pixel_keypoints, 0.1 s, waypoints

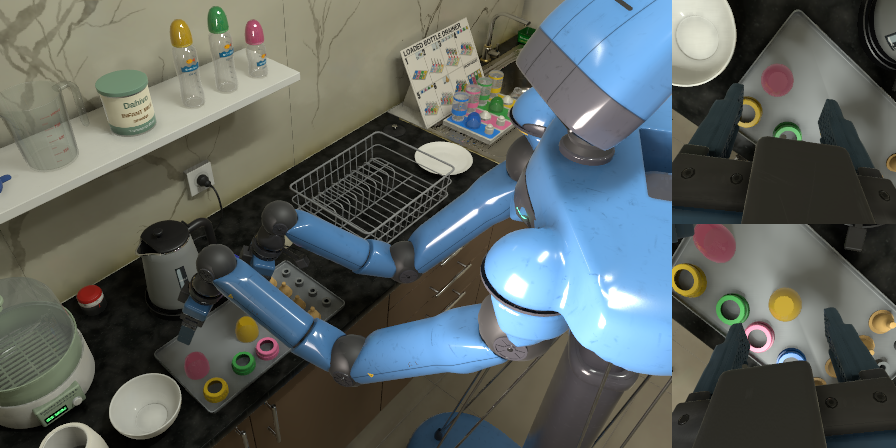R -204 148 1320, -38 72 58, -10 -66 74, 72. L -310 216 1232, -37 63 68, 24 -65 73, 72. Base. Camera 1152, -1 -75 -66

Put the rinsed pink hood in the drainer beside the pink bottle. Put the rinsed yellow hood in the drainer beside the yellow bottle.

R434563526 L376631522373649520356699521 B500501500
